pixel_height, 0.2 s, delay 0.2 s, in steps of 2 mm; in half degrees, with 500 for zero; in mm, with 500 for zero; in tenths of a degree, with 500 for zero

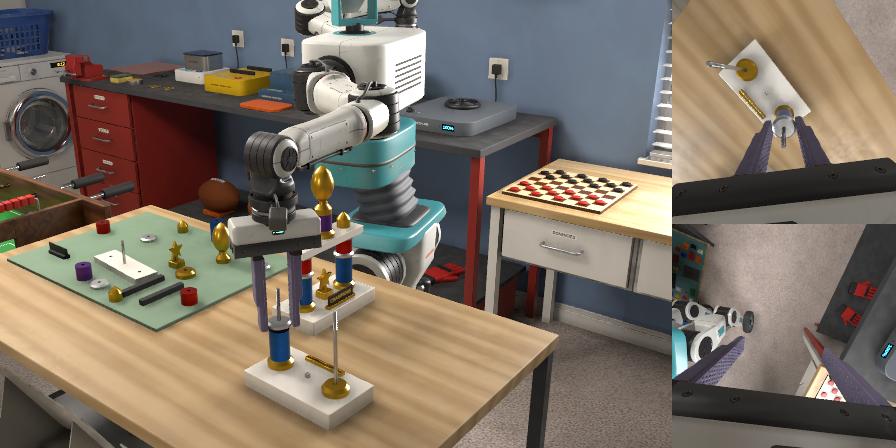R 204 413 2270, 0 100 0, 44 0 90, 128. L -94 538 1014, 0 100 0, -95 0 -30, 38. Base. Camera 1506, 0 35 94, 100 1 0

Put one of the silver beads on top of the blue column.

R404085546 L277318484500500500513 B500500500
